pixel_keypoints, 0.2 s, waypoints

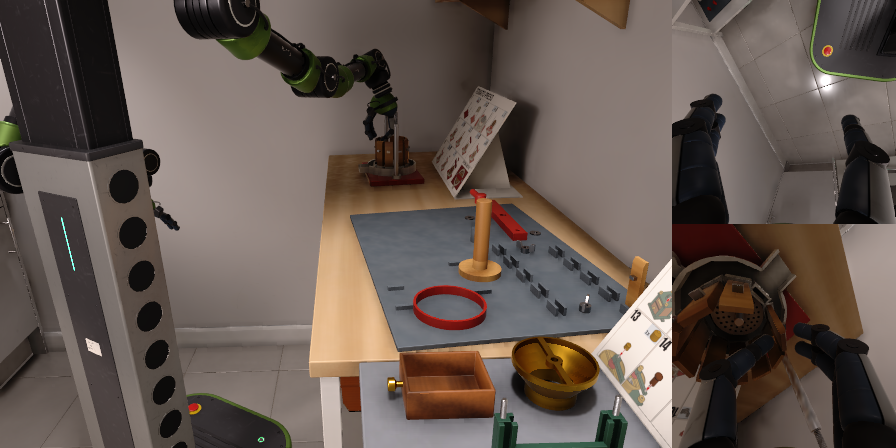R 139 -289 1663, -11 78 62, -82 -42 38, 22, tips 0 -20 146, 12 19 147, -12 19 146. L -520 49 1451, 19 79 58, -48 59 -65, 126, tips 0 75 145, 12 -74 147, -12 -74 147. Base. Camera 1339, -4 -93 -36

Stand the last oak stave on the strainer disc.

R553307482554362484542353488t500499500i500500500m500500500 L303473500i500500500m500500500 B500500500
